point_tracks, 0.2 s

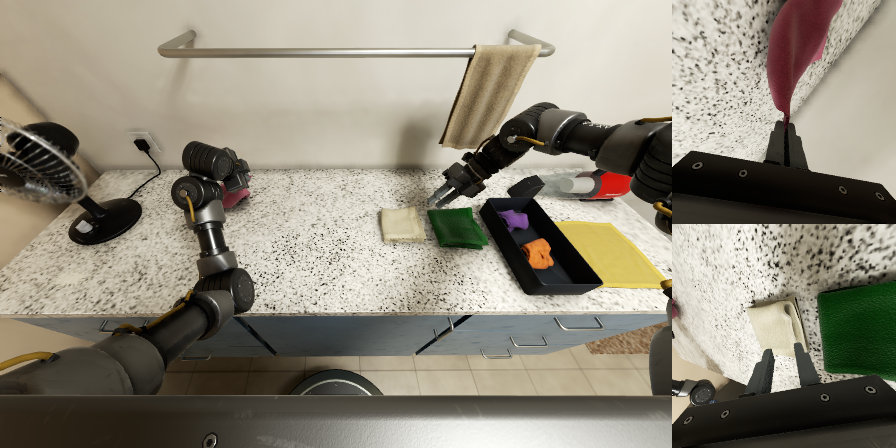R 307 -67 687, -52 56 64, 85 32 41, 28. L -288 -149 712, 0 -4 100, -37 -93 -4, 3. Base. Head 0 50. Camera 852, 0 -64 -77
0: (470.9, 173.7, 0.610)
1: (429.9, 198.2, 0.677)
2: (440.3, 203.9, 0.697)
10: (225.9, 168.2, 0.592)
11: (243.0, 172.6, 0.711)
12: (245.8, 179.3, 0.712)
base: (0.000, 0.000, 0.000)
head: (0.001, 0.873)

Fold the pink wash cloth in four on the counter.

0: (470.9, 173.7, 0.610)
1: (429.8, 198.1, 0.677)
2: (440.3, 203.8, 0.697)
10: (226.7, 167.8, 0.589)
11: (244.3, 172.6, 0.709)
12: (247.0, 179.2, 0.709)
head: (0.003, 0.873)
